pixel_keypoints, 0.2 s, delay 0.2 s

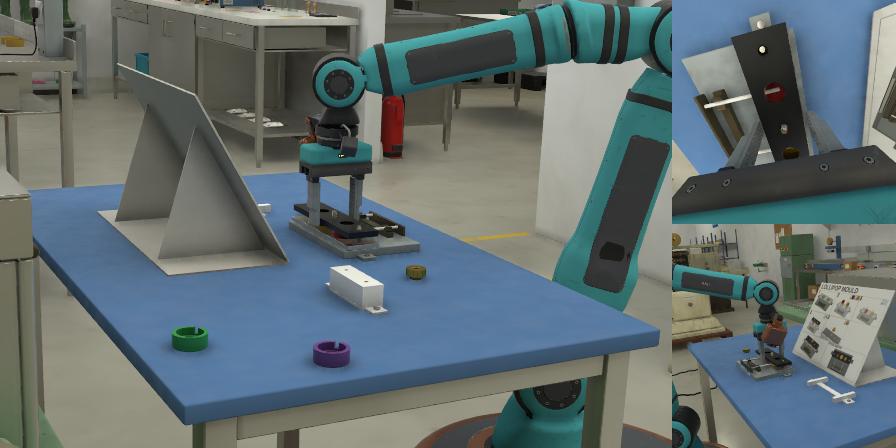R -3 -12 1846, -3 97 25, -89 8 -44, 62. Camera 476, 3 -97 -24

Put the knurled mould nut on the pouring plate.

R513356486524462489483464482
